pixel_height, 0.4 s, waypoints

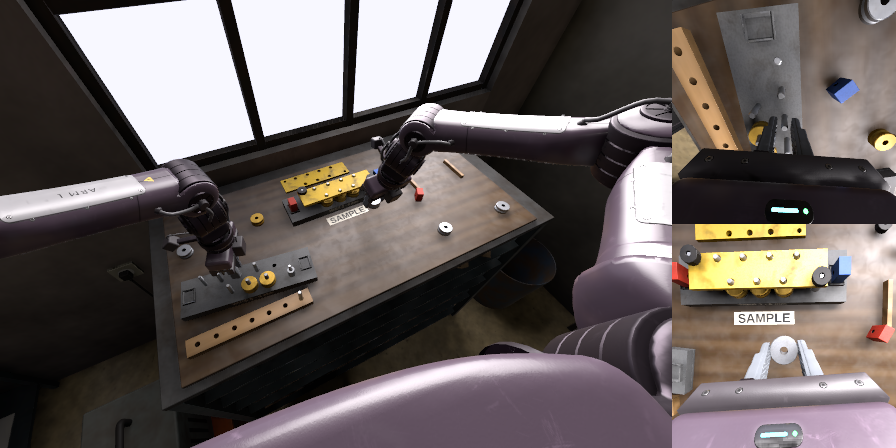R 105 548 510, -17 94 29, 87 0 50, 38. L -246 593 320, 0 100 0, -15 0 99, 19. Base. Camera 660, 0 79 61, 100 0 0

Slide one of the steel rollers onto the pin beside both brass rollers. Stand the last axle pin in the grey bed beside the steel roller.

R367201113501500499463 L233266080500499500500 B500500500
